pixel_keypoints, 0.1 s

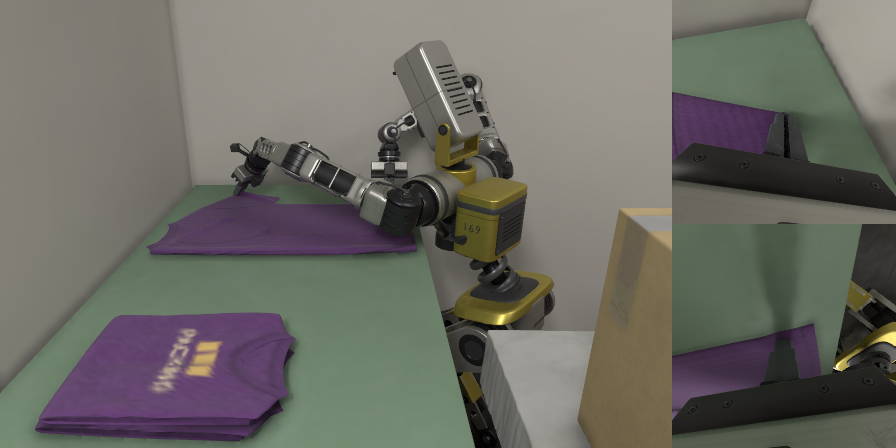R 162 -70 1619, -1 100 1, 100 1 -6, 0. L -321 -108 1733, -51 58 64, 58 -32 75, 4. Base. Camera 1371, -2 -92 -38

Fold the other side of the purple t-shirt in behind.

R552405487542463498562463496 L417419503404453500401455504 B500500500
